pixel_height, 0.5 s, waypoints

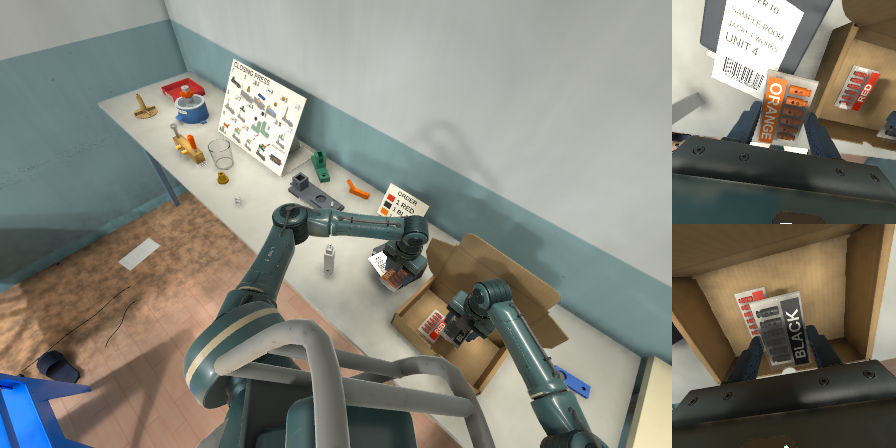R 368 818 308, 0 100 0, 69 0 -73, 58. L 210 783 452, -1 100 1, 68 1 -73, 58. Base. Camera 931, 3 78 63, 100 -4 0

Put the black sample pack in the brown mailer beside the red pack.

R459343036500500500498 L399278144500500500497 B500500500
